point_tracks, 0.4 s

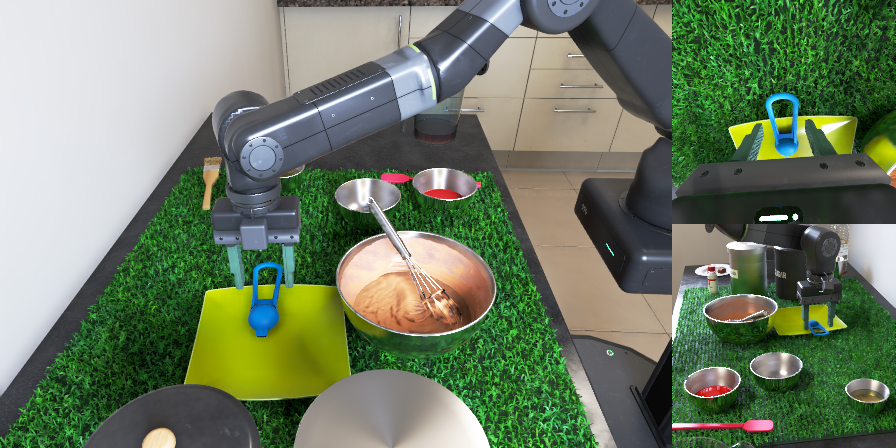R -102 77 695, 2 86 51, 100 -3 1, 59. Camera 509, -2 -82 -57
0: (254.8, 203.1, 0.634)
1: (235.6, 277.9, 0.695)
2: (291.3, 276.5, 0.695)

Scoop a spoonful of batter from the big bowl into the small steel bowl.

0: (260.6, 186.0, 0.693)
1: (239.2, 265.8, 0.726)
2: (292.6, 264.4, 0.726)
